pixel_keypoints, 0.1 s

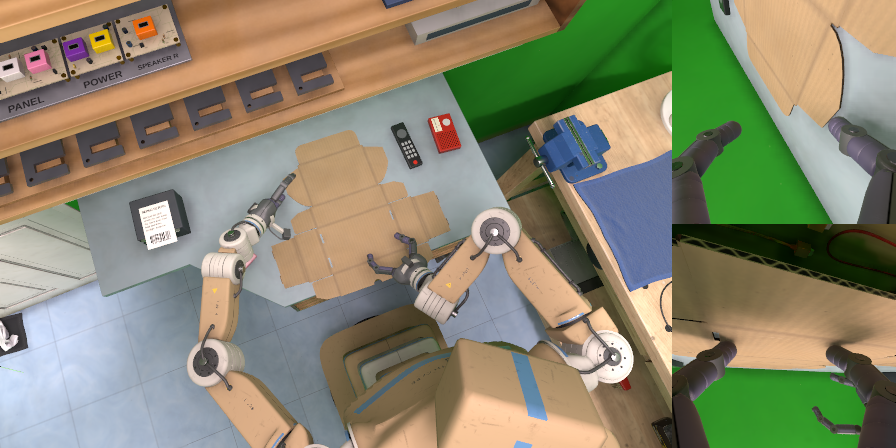R 130 64 1214, -49 -44 76, -79 59 -16, 77, tips 0 -49 146, 0 44 147. L -132 -95 1198, 42 -63 66, -38 54 75, 75, tips 0 47 146, 0 -45 147. Base. Camera 2087, 1 -25 -97

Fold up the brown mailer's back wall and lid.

R576573503562525503536555505t500502500i500499500 L426487500444462503455428498t500500500i500500500 B500500500
